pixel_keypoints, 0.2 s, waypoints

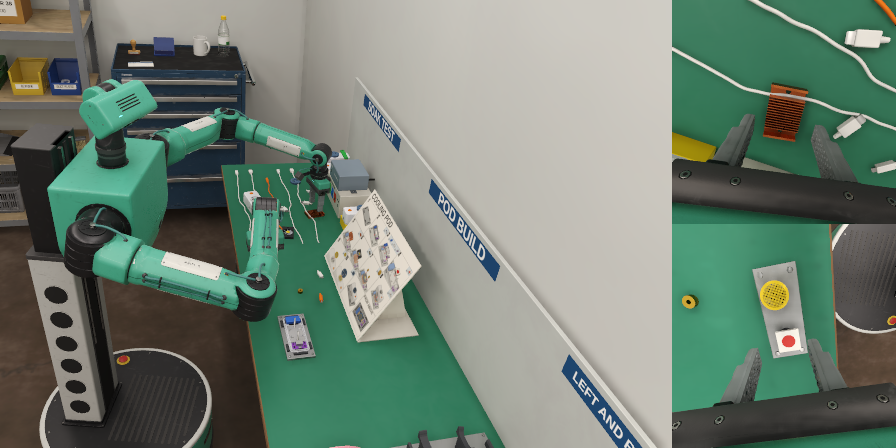R -227 131 1792, -10 84 53, -97 5 -25, 50. L -78 -77 2181, -10 84 53, -45 -52 73, 61. Base. Camera 1167, 10 -84 -54

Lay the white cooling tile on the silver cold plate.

R429514499439560499417561499 L482428499 B500500499
